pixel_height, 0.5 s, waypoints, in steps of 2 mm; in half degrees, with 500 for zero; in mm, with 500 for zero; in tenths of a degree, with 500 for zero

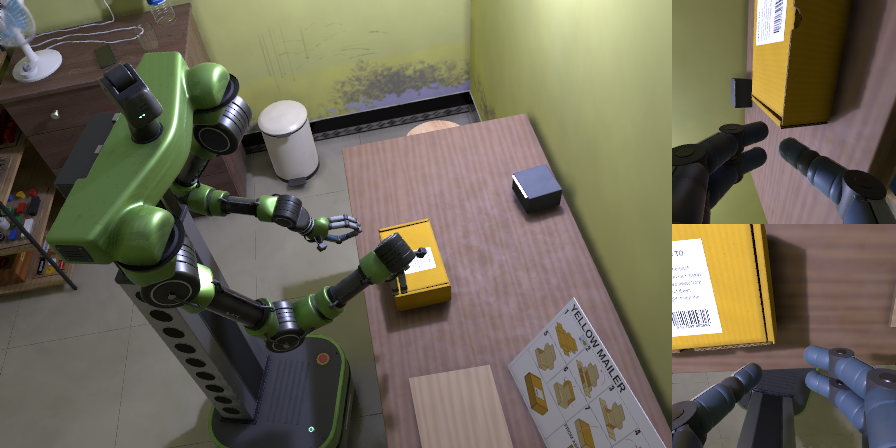R -62 1397 929, 0 100 0, 15 0 -99, 33, tips 0 -26 145, 12 24 147, -12 24 147. L -183 1465 1165, 89 43 13, -42 90 -6, 9, tips 0 5 144, 12 -21 147, -12 -21 147. Base. Camera 2339, -12 77 63, 99 16 0

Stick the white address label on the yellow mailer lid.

done
